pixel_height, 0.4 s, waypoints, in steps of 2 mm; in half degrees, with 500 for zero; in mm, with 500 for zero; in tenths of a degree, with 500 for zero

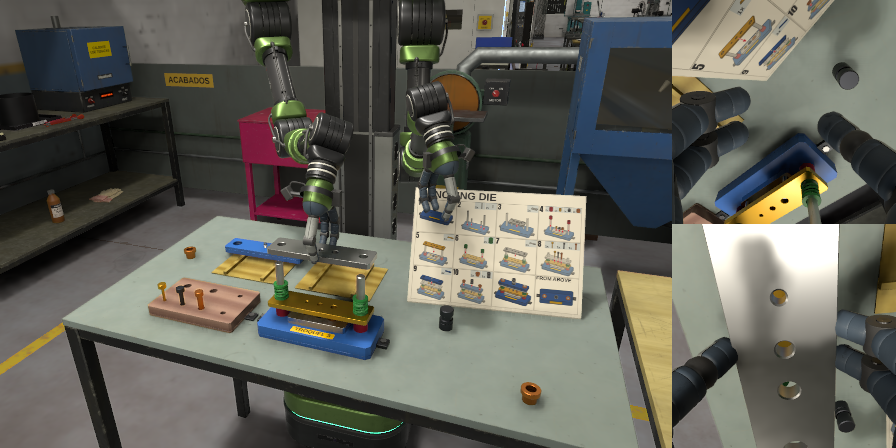R -42 462 930, 0 100 1, 35 0 94, 54, tips 0 -35 144, 12 36 146, -12 36 147. L 217 418 1025, 0 100 0, 37 0 -93, 41, tips 0 29 145, 12 -28 146, -12 -29 147. Base. Camera 1540, -1 40 92, 100 2 0

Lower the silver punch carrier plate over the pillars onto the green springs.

R317254536499500500485t500534489i500473493m500472493 L437208561t500500500i500500500m500500500 B500500500
